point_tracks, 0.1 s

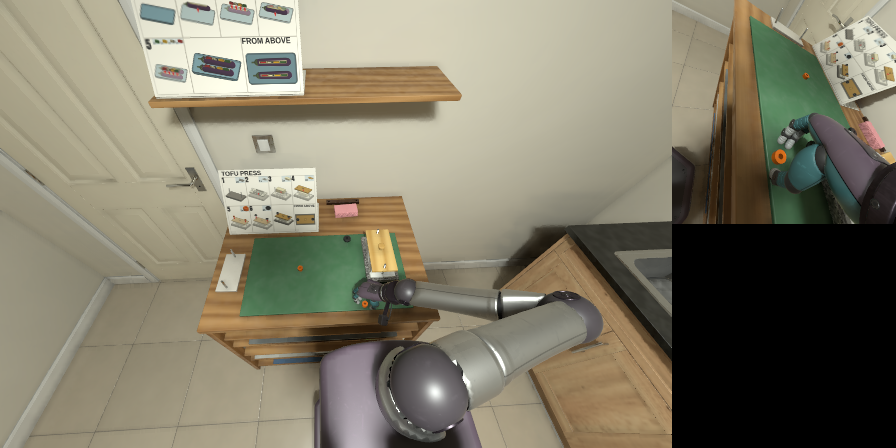R 111 300 926, 0 64 77, -85 -40 33, 38, tips 15 20 124, 24 73 125, 7 73 125, -10 40 66, -21 39 59. Base. Camera 933, 0 -63 -77
0: (367.4, 288.7, 0.833)
1: (371.2, 306.3, 0.916)
2: (357.4, 298.4, 0.936)
3: (0.015, 0.020, 0.124)
4: (0.024, 0.073, 0.125)
5: (0.007, 0.073, 0.125)
6: (-0.010, 0.040, 0.066)
7: (-0.021, 0.039, 0.059)
base: (0.000, 0.000, 0.000)

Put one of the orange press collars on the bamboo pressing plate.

0: (367.2, 289.2, 0.836)
1: (371.0, 306.6, 0.919)
2: (357.3, 298.8, 0.938)
7: (-0.021, 0.039, 0.060)
